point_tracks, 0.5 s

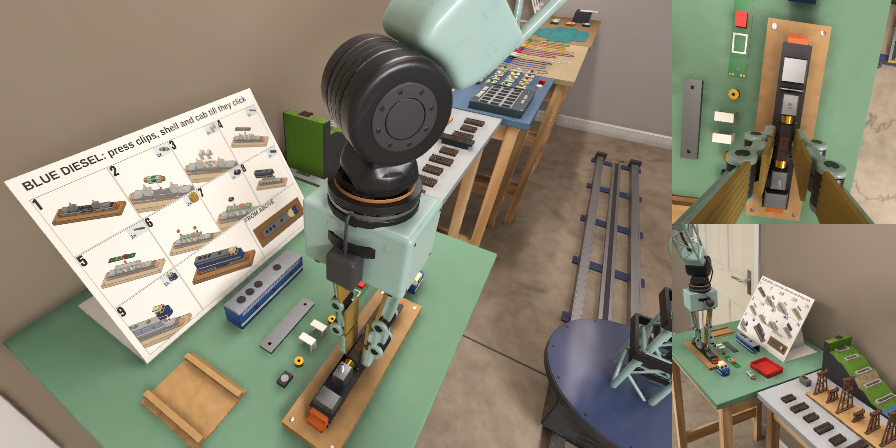R 33 163 507, -1 78 62, 84 35 -42, 23. Camera 505, 1 -78 -62
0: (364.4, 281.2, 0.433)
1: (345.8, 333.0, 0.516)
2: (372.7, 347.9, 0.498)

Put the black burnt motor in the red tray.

0: (365.5, 269.2, 0.421)
1: (349.6, 326.1, 0.502)
2: (370.1, 337.2, 0.488)
